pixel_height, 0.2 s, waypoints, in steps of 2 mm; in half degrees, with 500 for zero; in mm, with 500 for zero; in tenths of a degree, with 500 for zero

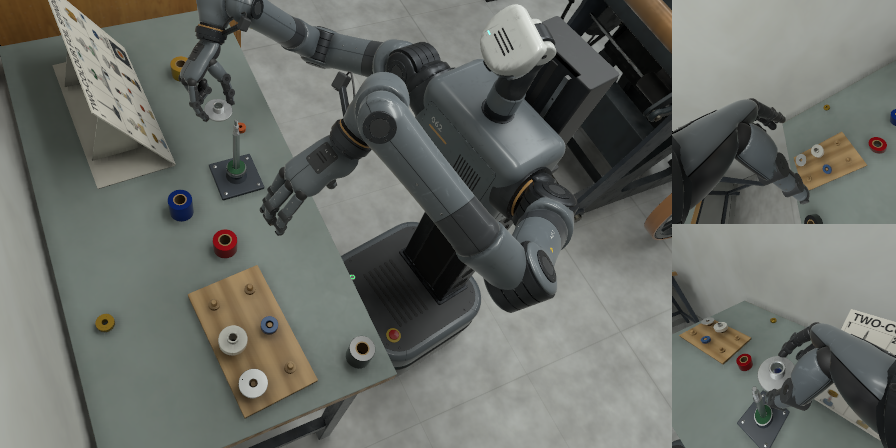R -121 1027 864, 38 85 -37, -76 5 -65, 36, tips 18 10 124, 26 79 125, 6 45 63, -14 43 57. L 57 822 521, 0 100 0, 83 0 56, 96, tips 17 13 122, 29 -106 123, 6 -107 125, -18 -107 121. Base. Camera 2058, 12 86 50, 99 -14 0

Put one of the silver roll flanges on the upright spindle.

R222109513500500499485t502510500i499490498m500500500r500500500 L300196618 B500500500
